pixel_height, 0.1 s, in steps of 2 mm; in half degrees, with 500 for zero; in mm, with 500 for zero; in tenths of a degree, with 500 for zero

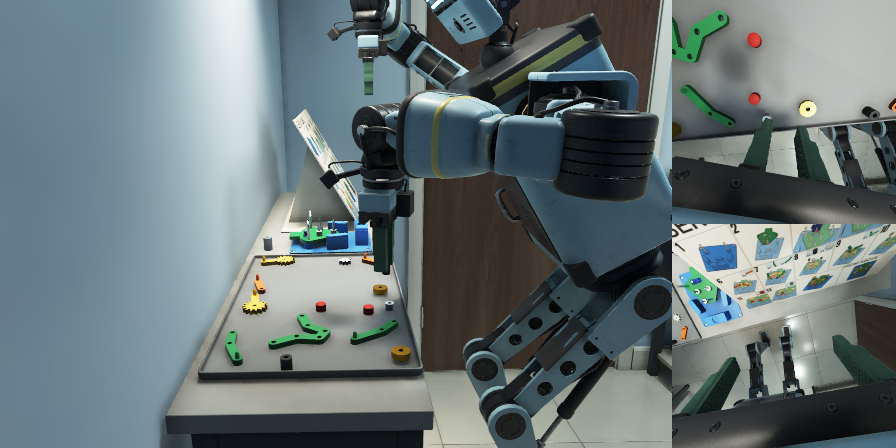R 78 36 1352, 0 100 0, 5 0 100, 110. L 68 285 805, 0 100 1, 34 -1 94, 27. Base. Camera 1181, -1 27 96, 100 3 0

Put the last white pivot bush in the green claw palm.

R367088573 L388280436499495501500 B500500500
